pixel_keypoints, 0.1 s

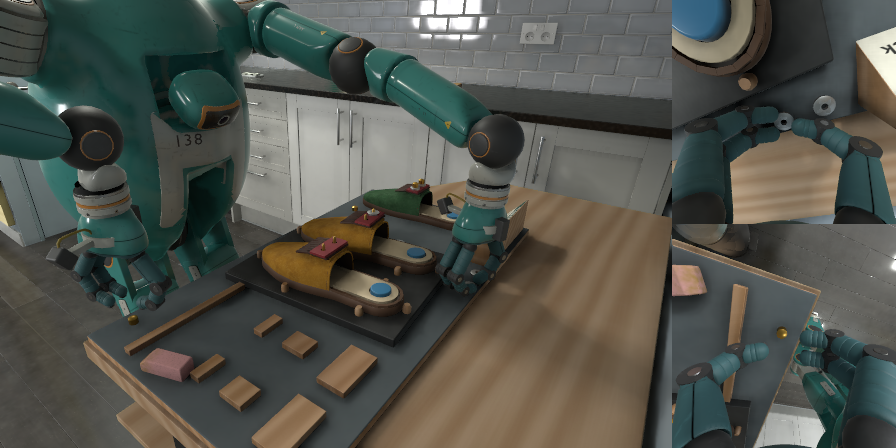R -285 112 590, -2 89 46, -95 -15 26, 30, tips 0 -24 129, 12 23 130, -12 23 130. L 213 101 676, -1 91 42, 86 -21 47, 11, tips 0 16 129, 12 -14 131, -12 -11 130. Base. Camera 1192, 0 -90 -43

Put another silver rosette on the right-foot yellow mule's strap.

R276504500312624499279612501t500501500i500500500m500500500 L644491502636592498627597506t500497499i500502499m500501499 B500500500
